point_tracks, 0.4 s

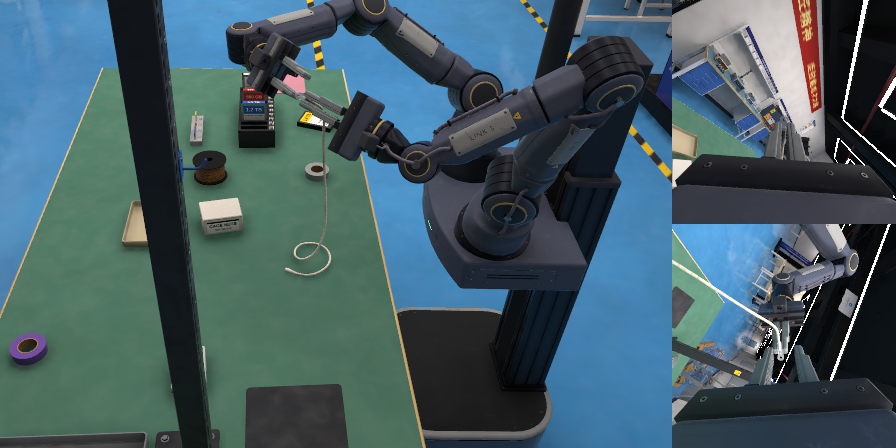R -70 -258 1229, 54 51 -66, 51 -83 -23, 30. L -46 -215 1163, -85 -49 18, 46 -87 -18, 7. Camera 975, 5 -78 -62
0: (266.2, 60.2, 1.308)
1: (290.5, 94.8, 1.234)
2: (303.8, 71.2, 1.223)
10: (367.6, 132.3, 1.142)
11: (311.9, 93.2, 1.161)
12: (304.9, 106.9, 1.166)

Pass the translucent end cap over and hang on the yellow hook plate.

0: (255.3, 46.1, 1.331)
1: (278.5, 79.3, 1.257)
2: (291.5, 56.0, 1.245)
10: (368.0, 127.6, 1.112)
11: (301.6, 107.0, 1.134)
12: (298.8, 118.4, 1.134)
